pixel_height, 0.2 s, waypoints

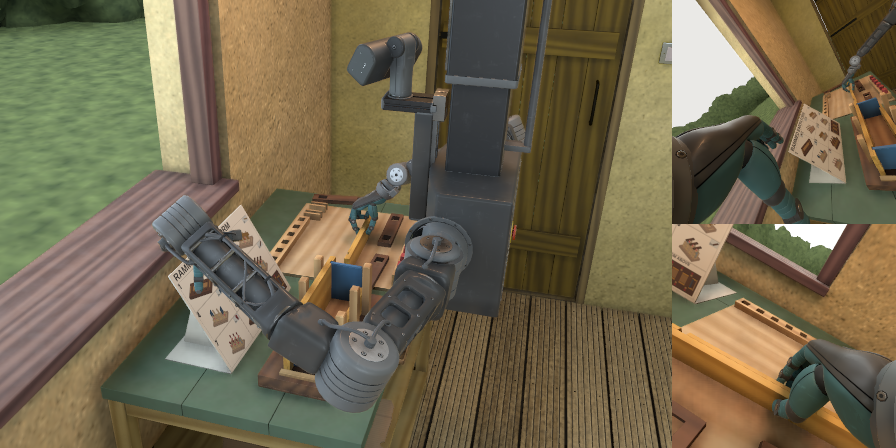R 91 1040 1955, -4 99 -13, -96 0 28, 16, tips 15 31 124, 24 61 126, 6 62 125, -10 40 66. L -260 671 1123, -6 96 25, 22 26 -94, 96, tips 15 12 123, 21 -106 124, 4 -106 125, -13 -107 122. Base. Camera 1104, 0 46 89, 100 0 0

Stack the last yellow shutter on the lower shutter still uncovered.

R362229064500500500492t500503500i500494499m500495500r500500499 B500500500
